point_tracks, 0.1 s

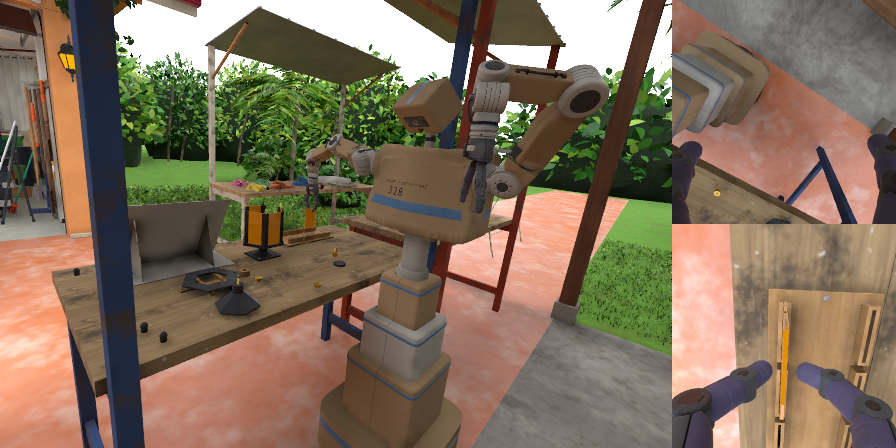R -144 -87 1834, -9 97 24, 72 23 -66, 18, tips 0 -17 146, 0 17 147. L 325 -54 770, -9 97 24, -15 22 -96, 126, tips 0 75 146, 0 -74 147. Base. Camera 515, 9 -97 -24
0: (311.5, 187.1, 1.806)
1: (307.7, 207.2, 1.847)
2: (312.1, 208.5, 1.822)
3: (0.000, -0.017, 0.146)
4: (0.000, 0.017, 0.147)
10: (479.3, 149.8, 0.741)
11: (478.1, 205.8, 0.699)
12: (462.4, 196.3, 0.840)
13: (0.000, 0.075, 0.146)
14: (0.000, -0.074, 0.147)
base: (0.000, 0.000, 0.000)

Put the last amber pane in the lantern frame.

0: (311.3, 188.6, 1.808)
1: (307.6, 208.6, 1.849)
2: (312.0, 210.0, 1.824)
10: (479.4, 149.8, 0.741)
11: (478.2, 205.9, 0.699)
12: (462.4, 196.3, 0.840)
